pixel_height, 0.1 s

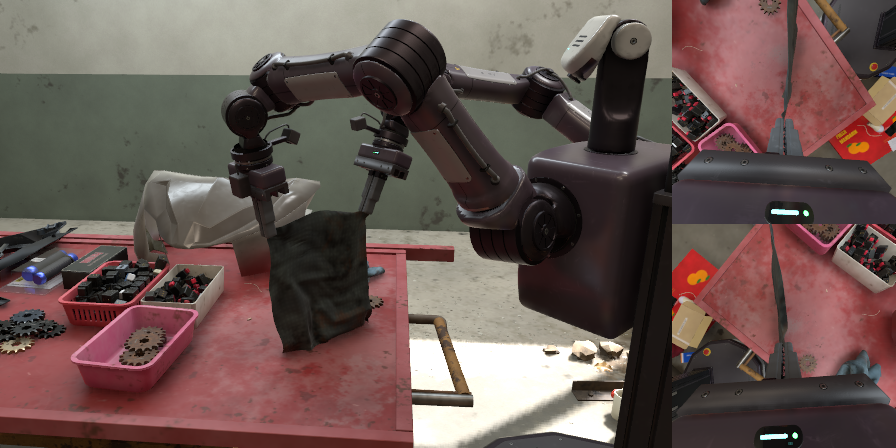R 61 332 1151, -33 91 -26, -61 1 79, 2. L -119 330 1003, 14 98 11, 64 0 -77, 2. Camera 587, 0 30 95, 100 0 0

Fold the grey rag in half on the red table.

R356211238500500500498 L258234239500500500498
